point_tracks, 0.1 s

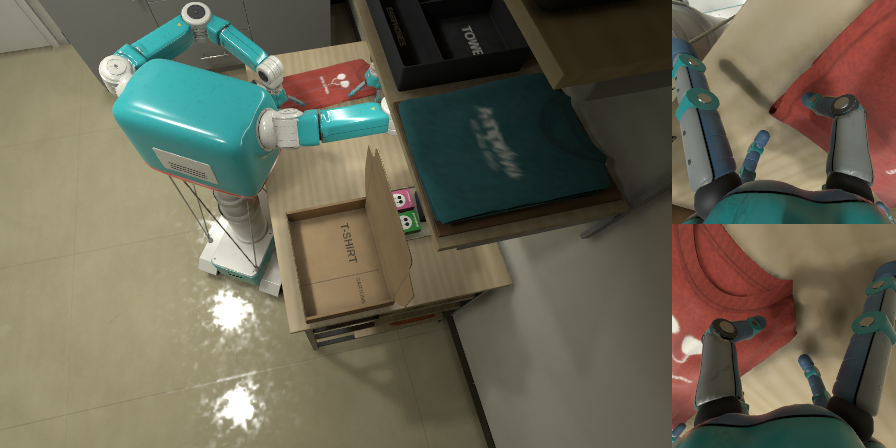R 143 -514 1527, -5 24 97, 28 93 -22, 55, tips 0 -34 123, 96 0 109, 0 34 123, -94 0 110. L -215 -419 1486, 0 39 92, -30 -88 38, 55, tips 0 34 123, 95 0 109, 0 -34 123, -96 0 108. Base. Camera 1226, 0 -39 -92
0: (376.6, 71.0, 1.411)
1: (369.1, 81.8, 1.535)
2: (374.9, 98.4, 1.519)
3: (0.000, -0.034, 0.123)
4: (0.096, 0.000, 0.109)
5: (0.000, 0.034, 0.123)
6: (-0.094, 0.000, 0.110)
10: (273.4, 89.3, 1.376)
11: (275.4, 104.1, 1.501)
12: (280.2, 119.5, 1.472)
13: (0.000, 0.034, 0.123)
14: (0.095, 0.000, 0.109)
15: (0.000, -0.034, 0.123)
16: (-0.096, 0.000, 0.108)
base: (0.000, 0.000, 0.000)

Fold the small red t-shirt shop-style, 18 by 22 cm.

0: (376.5, 70.2, 1.406)
1: (369.0, 81.2, 1.531)
2: (374.8, 97.9, 1.514)
5: (0.000, 0.035, 0.123)
6: (-0.098, 0.000, 0.107)
10: (273.2, 88.2, 1.371)
11: (275.3, 103.2, 1.495)
12: (280.1, 118.6, 1.467)
13: (0.000, 0.035, 0.123)
14: (0.096, 0.000, 0.109)
